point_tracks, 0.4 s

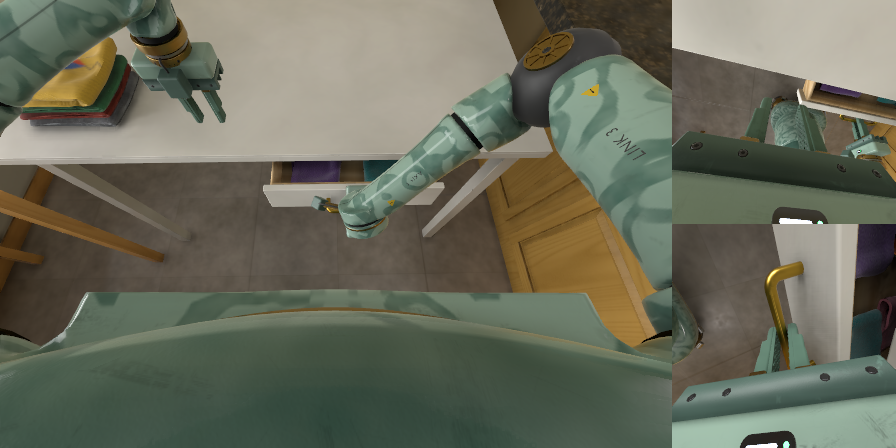R 45 -35 648, -2 -7 100, -2 -100 -8, 12. L -243 -209 480, 0 36 93, 100 -2 0, 32. Base. Head 0 69. Camera 1292, 0 -36 -93
0: (357.4, 210.7, 0.529)
1: (352.6, 215.7, 0.649)
2: (352.4, 203.3, 0.647)
10: (169.6, 51.0, 0.368)
11: (222.0, 113.4, 0.480)
12: (194.6, 113.8, 0.480)
base: (0.000, 0.000, 0.000)
head: (0.002, 1.200)

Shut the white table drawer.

0: (356.2, 199.1, 0.548)
1: (352.3, 198.2, 0.667)
2: (352.3, 190.6, 0.663)
10: (170.1, 51.1, 0.369)
11: (222.3, 113.4, 0.481)
12: (194.9, 113.8, 0.481)
